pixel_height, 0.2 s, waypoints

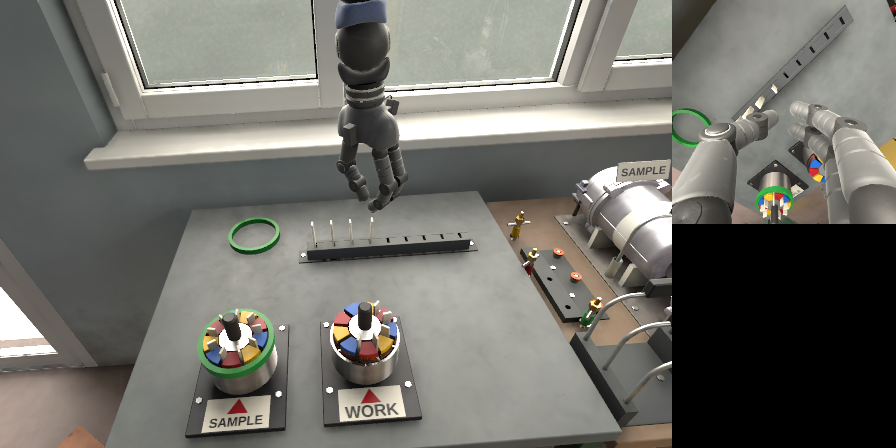R 48 419 595, 6 100 -1, 73 -5 -68, 14, tips 0 -19 177, 15 17 178, -15 17 178. Base. Camera 593, -2 63 77, 100 4 0

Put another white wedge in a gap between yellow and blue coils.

R371196152501498500499t500500500i500500500m500500500
